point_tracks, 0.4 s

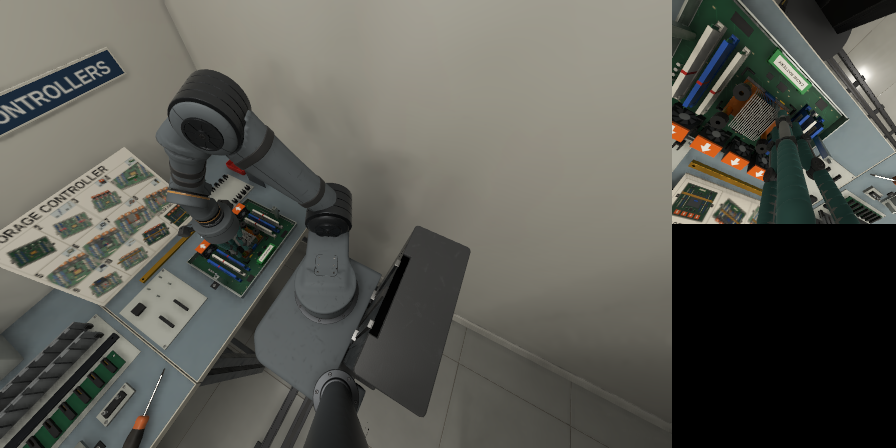R -320 84 745, 0 51 86, 84 47 -28, 20. Base. Camera 751, 0 -51 -86
0: (223.5, 230.8, 0.642)
1: (234.7, 245.3, 0.751)
2: (243.2, 251.3, 0.740)
base: (0.000, 0.000, 0.000)

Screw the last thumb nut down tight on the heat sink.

0: (223.3, 230.9, 0.642)
1: (238.1, 244.2, 0.753)
2: (239.7, 252.5, 0.737)
